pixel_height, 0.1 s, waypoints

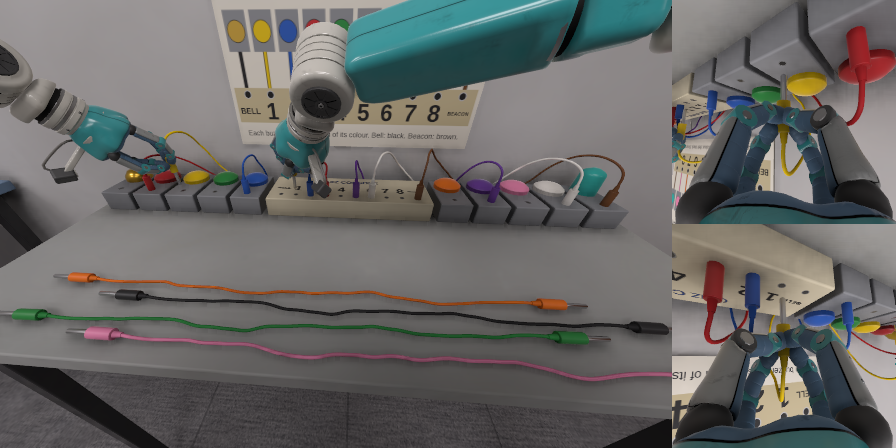R -78 171 432, -31 72 62, -85 -51 16, 5, tips 0 -4 120, 6 0 121, 0 14 121, -15 0 121. L -335 171 452, 43 74 53, -88 47 5, 6, tips 0 4 121, 6 0 120, 0 -15 121, -14 0 121. Base. Head 0 35. Camera 278, 0 57 82, 100 0 0

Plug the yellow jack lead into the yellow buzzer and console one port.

R294171098500500500495t500513491i478500484m499479487r522499486 L165167097500500500494t500486490i479500485m501523484r521498487 B500500500 E501500
